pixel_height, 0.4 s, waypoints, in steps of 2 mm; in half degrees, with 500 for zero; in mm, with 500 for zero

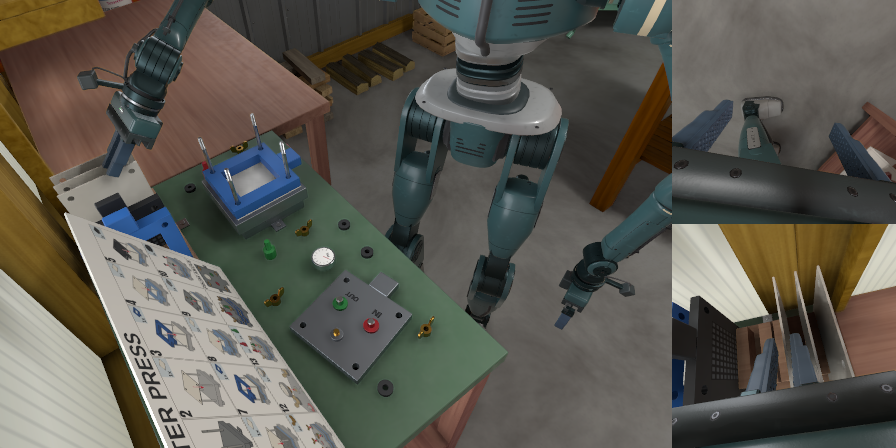R -440 508 603, -57 71 -41, -58 -1 81, 16. L 521 1037 582, 0 100 1, -61 1 -80, 110. Camera 1533, -5 75 65, 100 7 0

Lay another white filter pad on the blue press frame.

R107176503500500500500 L568306248
